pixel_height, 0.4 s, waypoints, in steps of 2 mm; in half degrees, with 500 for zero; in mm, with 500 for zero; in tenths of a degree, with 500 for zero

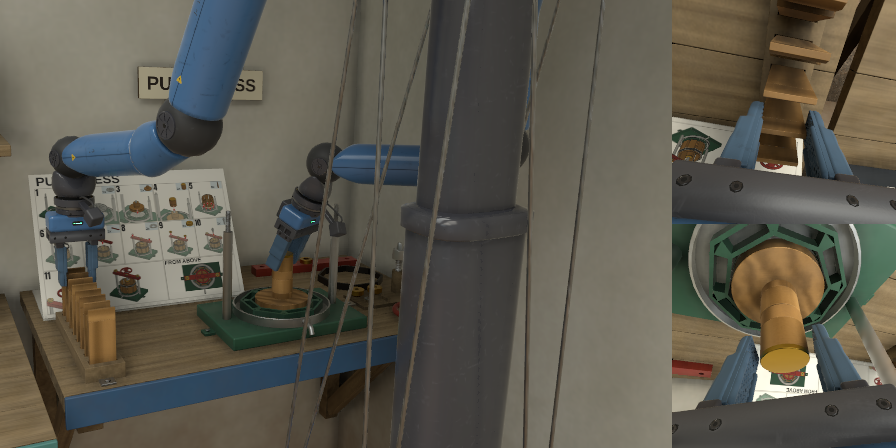R -87 396 1353, -35 91 20, -50 0 -87, 54. L -460 417 1249, 0 100 0, -87 0 -50, 41. Base. Camera 1270, 1 23 97, 100 -5 0

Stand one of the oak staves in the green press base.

R282250445500500500500 L076268434500500500490 B500500500
